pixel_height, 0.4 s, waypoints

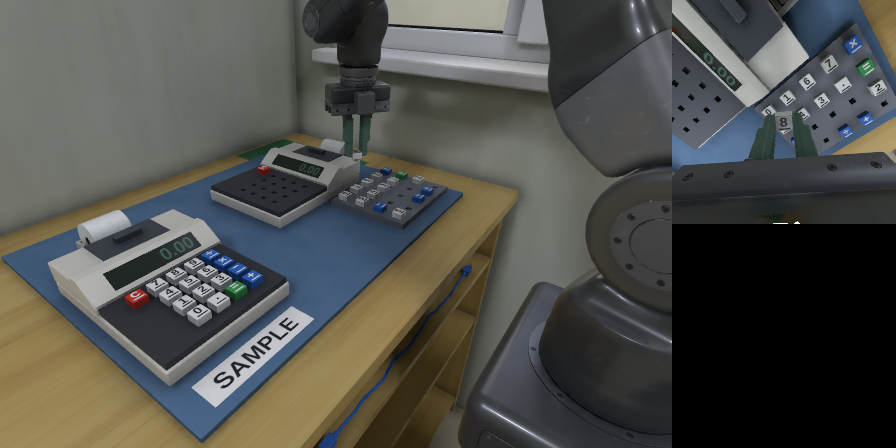R 41 262 739, 1 100 0, 95 0 32, 19. Base. Camera 377, 1 50 86, 100 -1 0

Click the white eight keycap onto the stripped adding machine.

R314146115501562501481 B500500500
